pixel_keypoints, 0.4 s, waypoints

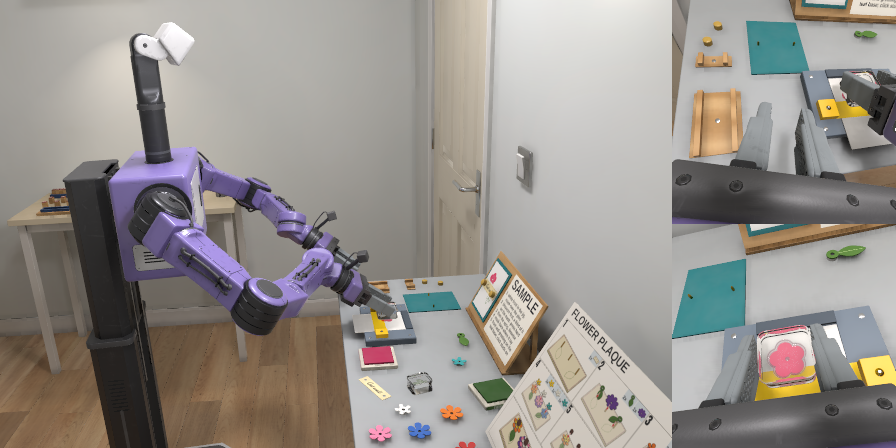R 131 208 1528, 84 49 21, 6 31 -95, 50. L 48 121 1651, 82 57 0, -22 32 -92, 26. Base. Camera 750, -5 -95 -32

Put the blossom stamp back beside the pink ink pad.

R539620388571639408583655414 L481527500 B500500500
